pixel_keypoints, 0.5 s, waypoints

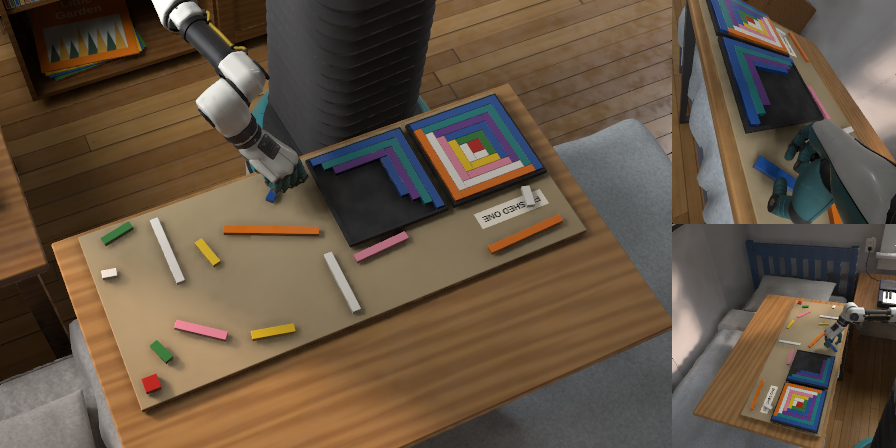R -110 -85 1826, -4 51 86, 92 36 -17, 13, tips 18 27 107, 17 67 108, 6 43 74, -10 40 66, -21 39 60. Base. Camera 1563, 4 -51 -86

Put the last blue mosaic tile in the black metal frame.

R443388508434435508452446508t500500500i500500500m500500500l500500500 B500500500
